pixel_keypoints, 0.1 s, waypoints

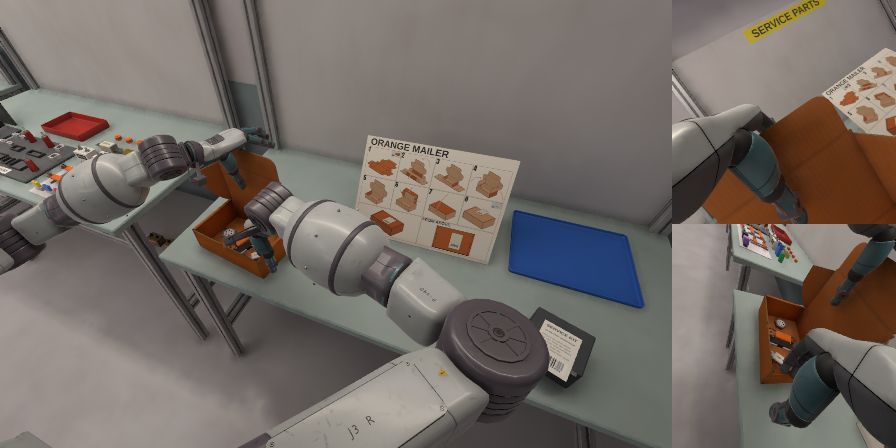R -183 88 867, 9 77 63, -48 -52 71, 56, tips 21 20 153, 30 95 154, 6 96 154. L -231 -174 934, 38 29 88, -53 85 -6, 119, tips 21 14 152, 30 -129 154, 5 -130 154. Base. Camera 772, -3 -71 -71

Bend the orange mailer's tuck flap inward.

R421499510438565503427538510t500500500i500502500m500500500 L392376503407439502433378502t500500500i500500500m500500500 B500500500
